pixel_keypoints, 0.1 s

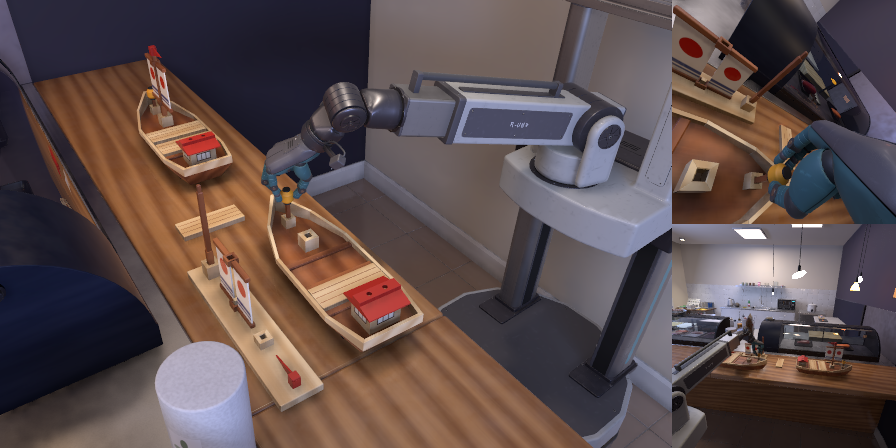R -99 -62 1182, -2 66 75, -100 2 -4, 20, tips 15 30 122, 25 64 123, 6 65 123, -8 29 64, -17 31 56. Base. Camera 787, 0 -80 -60

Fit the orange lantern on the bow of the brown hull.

R448389503456456503444456503t502512496i499493498m500494498r500500498l500500501 B500500500
